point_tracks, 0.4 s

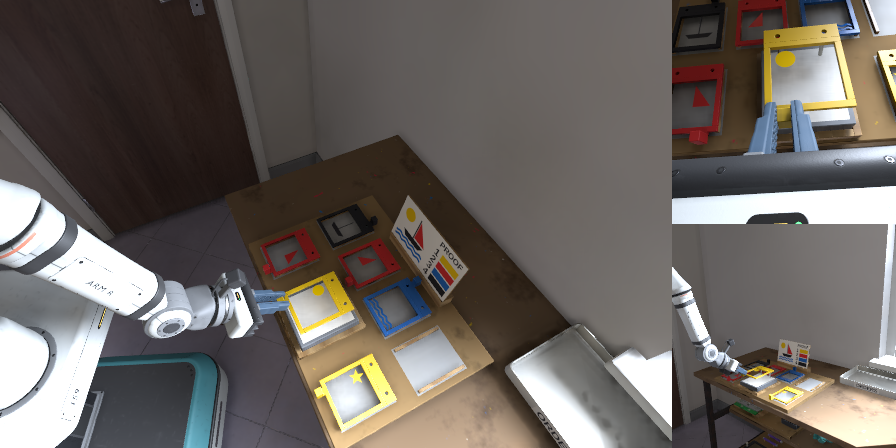R -112 154 733, 70 9 71, 44 72 -53, 13. Base. Camera 1548, 0 -59 -81
0: (224.4, 303.9, 0.648)
1: (276.2, 293.1, 0.742)
2: (282.2, 306.8, 0.724)
base: (0.000, 0.000, 0.000)

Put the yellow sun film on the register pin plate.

0: (224.8, 306.1, 0.653)
1: (277.4, 297.7, 0.743)
2: (281.1, 306.1, 0.733)
